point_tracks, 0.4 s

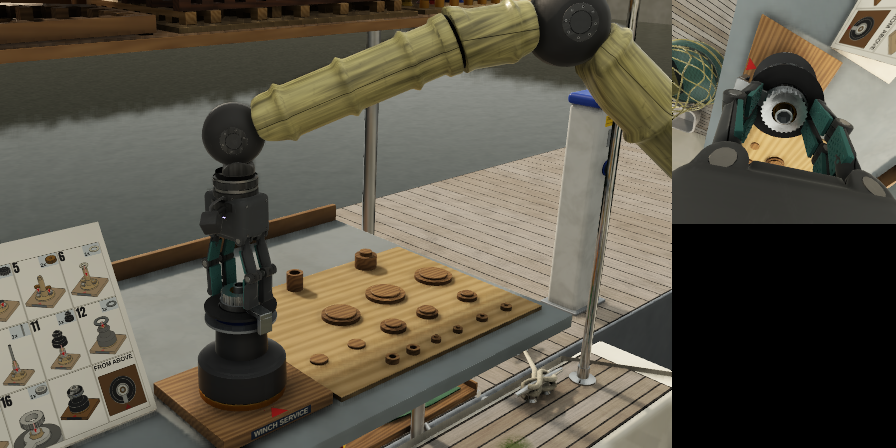R -142 93 1162, -1 94 34, -77 -22 59, 63. Camera 684, 1 -94 -34
0: (235.7, 209.3, 1.122)
1: (258.8, 293.9, 1.138)
2: (219.5, 279.0, 1.187)

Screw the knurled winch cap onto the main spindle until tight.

0: (235.2, 209.7, 1.120)
1: (260.9, 293.0, 1.141)
2: (216.5, 280.7, 1.181)
